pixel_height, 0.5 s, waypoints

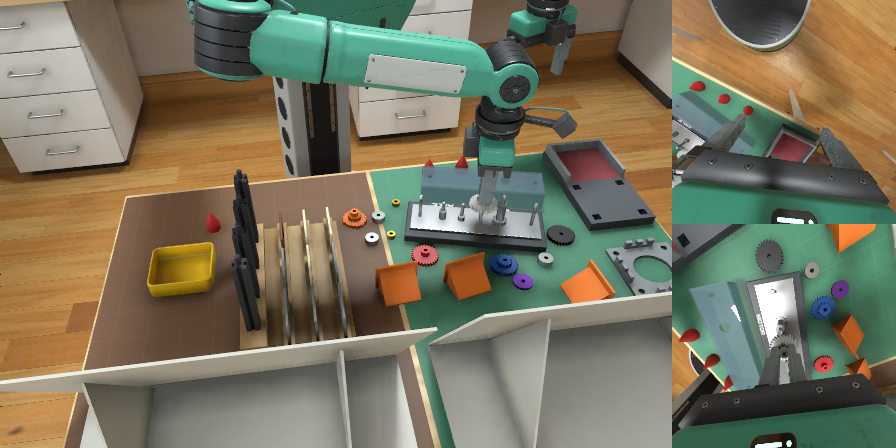R 216 588 693, 0 100 0, -17 0 -99, 13. L 339 520 945, 0 100 0, 90 0 43, 110. Camera 673, -3 68 73, 100 5 0

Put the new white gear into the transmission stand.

R484194078500500500487 L530074153500500500500
